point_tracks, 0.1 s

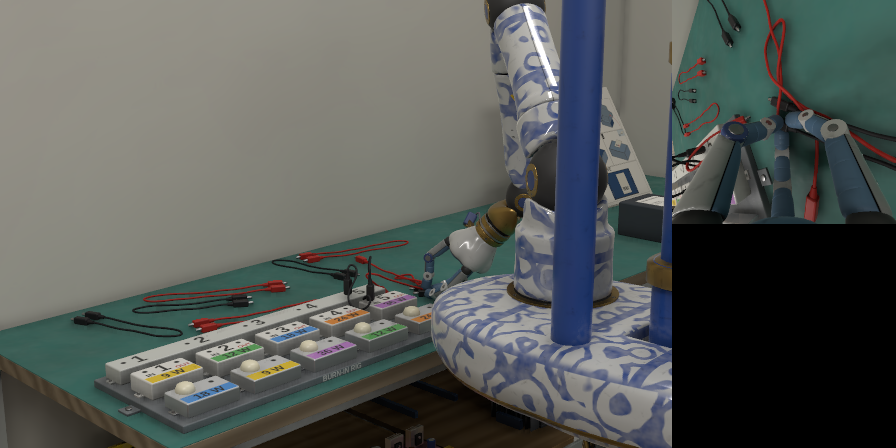R 175 117 1932, -61 65 46, 68 72 -13, 7, tips 0 -10 146, 12 4 145, -12 4 146. Base. Camera 599, -2 -97 -24
0: (475.3, 245.0, 1.878)
1: (426.1, 281.8, 1.934)
2: (436.4, 292.8, 1.931)
3: (0.000, -0.010, 0.146)
4: (0.012, 0.004, 0.145)
5: (-0.012, 0.004, 0.146)
base: (0.000, 0.000, 0.000)

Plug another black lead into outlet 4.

0: (474.5, 246.1, 1.878)
1: (425.1, 282.8, 1.935)
2: (436.4, 294.7, 1.931)
3: (0.000, 0.010, 0.135)
4: (-0.012, -0.007, 0.129)
5: (0.014, -0.008, 0.128)
